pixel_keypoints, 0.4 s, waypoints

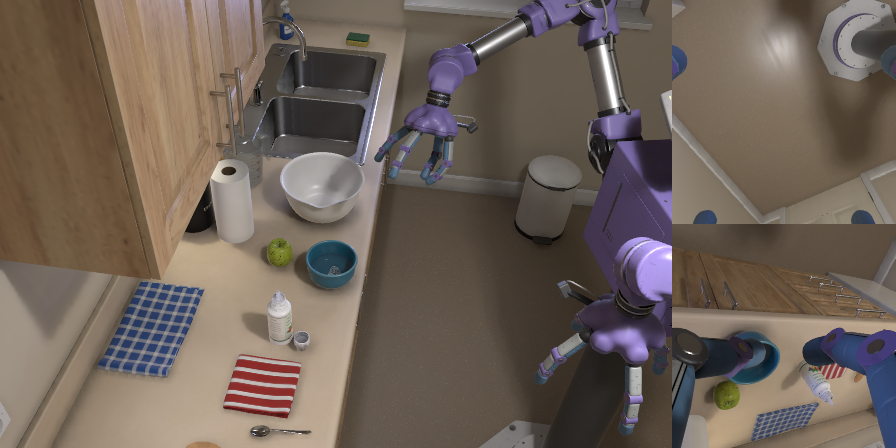R 213 -130 1705, -22 94 28, -59 10 -80, 142, tips 0 -35 179, 35 0 179, 0 127 170, -127 0 170. L 477 267 1191, -1 74 67, -10 -67 74, 195, tips 0 110 179, 110 0 179, 0 -110 179, -110 0 179. Camera 1376, 2 -74 -67

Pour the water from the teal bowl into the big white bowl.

R584391502582468486543441491t500500500i500500500r500500500 L782656500740649500786798500
